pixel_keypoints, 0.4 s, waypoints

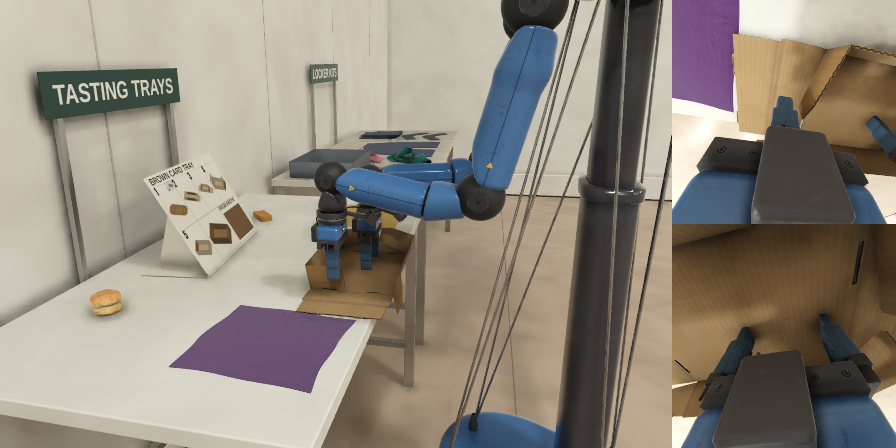R 93 95 1496, 2 96 28, 25 -28 93, 94. L -6 114 1257, 2 96 29, 24 -28 93, 0. Base. Camera 531, -2 -96 -28

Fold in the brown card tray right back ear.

R532494503529568500537545505 L498497498500568498498573498 B500500500
